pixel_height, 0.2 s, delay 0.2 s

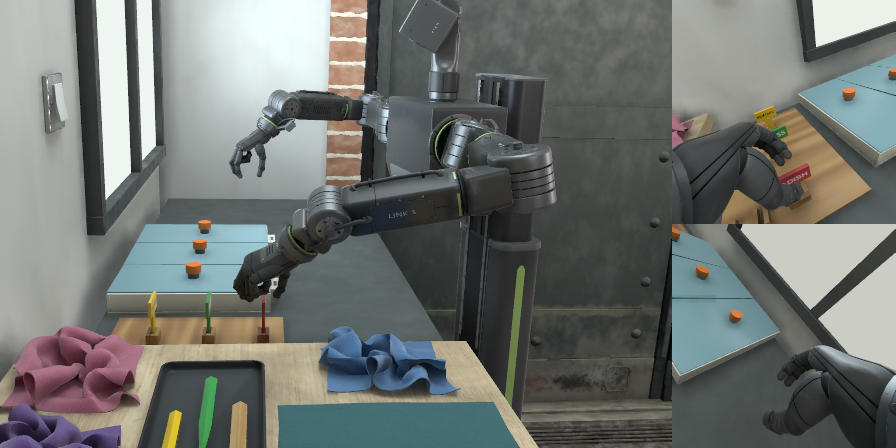R -216 349 1874, 0 100 -1, -93 0 -36, 39, tips 13 13 104, 20 65 105, 6 66 105, -9 34 55, -18 33 50. L -106 408 1129, -4 91 42, 100 0 9, 30, tips 13 -18 104, 20 -61 105, 5 -61 106, -8 -34 56, -18 -33 50. Base. Camera 501, 1 25 97, 100 -3 0

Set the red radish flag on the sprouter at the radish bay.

R248172153500500500501t500500500r500500500l500500500 L262293091500500500499t500499500i500501500m500502500r500500500l500500500 B500500500
